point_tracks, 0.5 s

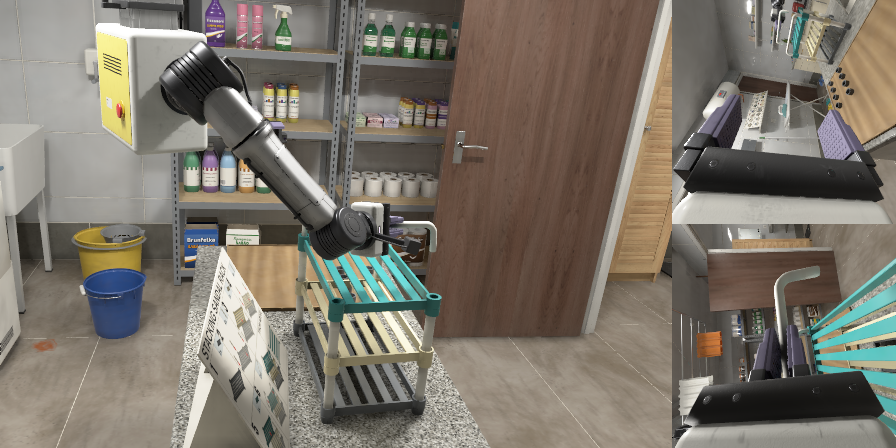R 107 3 1141, 60 -8 79, -2 99 12, 12. L -194 -272 1982, 33 34 -88, -6 94 34, 94. Base. Camera 1567, 7 -94 -34
0: (354.9, 230.0, 1.045)
1: (391.3, 216.3, 1.139)
2: (390.7, 232.7, 1.142)
10: (268.5, 133.9, 2.088)
11: (276.3, 158.1, 2.002)
12: (277.3, 124.4, 1.963)
base: (0.000, 0.000, 0.000)

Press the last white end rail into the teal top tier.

0: (355.2, 277.2, 0.971)
1: (394.5, 252.1, 1.060)
2: (393.3, 262.6, 1.066)
10: (268.5, 133.9, 2.088)
11: (276.3, 158.1, 2.002)
12: (277.3, 124.3, 1.963)
